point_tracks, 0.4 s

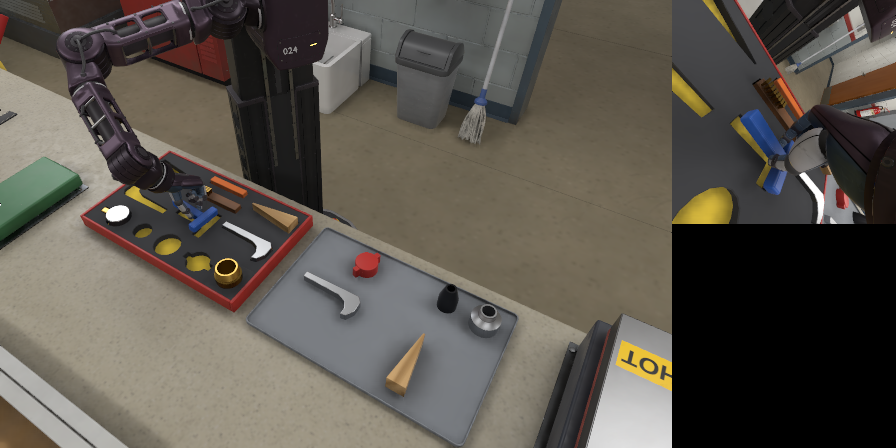R -316 -31 1105, 20 81 56, 53 -57 63, 6, tips 14 26 105, 13 52 106, 5 37 56, -8 35 50, -18 34 45. Base. Camera 849, 0 -69 -73
0: (173.4, 162.3, 1.038)
1: (189.7, 212.4, 1.097)
2: (198.0, 206.0, 1.113)
3: (0.014, 0.026, 0.105)
4: (0.013, 0.052, 0.106)
5: (0.005, 0.037, 0.056)
6: (-0.008, 0.035, 0.050)
7: (-0.018, 0.034, 0.045)
base: (0.000, 0.000, 0.000)

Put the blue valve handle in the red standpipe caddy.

0: (176.3, 164.3, 1.045)
1: (192.6, 213.5, 1.105)
2: (198.9, 208.7, 1.117)
3: (0.015, 0.035, 0.103)
4: (0.015, 0.042, 0.103)
5: (0.005, 0.037, 0.057)
6: (-0.008, 0.035, 0.049)
7: (-0.017, 0.034, 0.045)
